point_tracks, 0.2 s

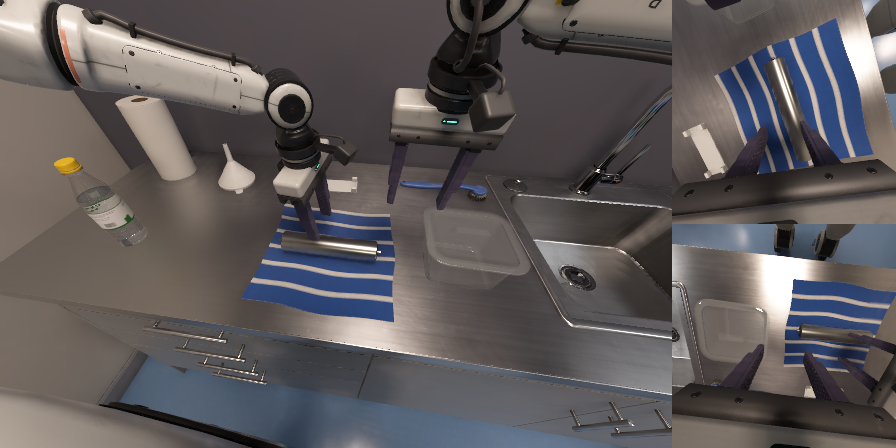R 138 -46 400, 2 59 80, -98 -14 13, 73. L -36 -4 509, 12 63 77, -34 75 -56, 61. Base. Camera 1349, 0 -71 -71
0: (438.5, 133.5, 0.304)
1: (443.3, 199.8, 0.394)
2: (388.0, 193.2, 0.406)
10: (307.1, 178.7, 0.417)
11: (311.3, 235.5, 0.487)
12: (325.4, 207.8, 0.532)
base: (0.000, 0.000, 0.000)

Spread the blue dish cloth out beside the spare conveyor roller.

0: (424.4, 141.5, 0.328)
1: (428.3, 198.4, 0.423)
2: (384.2, 193.5, 0.434)
10: (301.4, 174.1, 0.426)
11: (302.9, 228.3, 0.501)
12: (321.3, 203.7, 0.540)
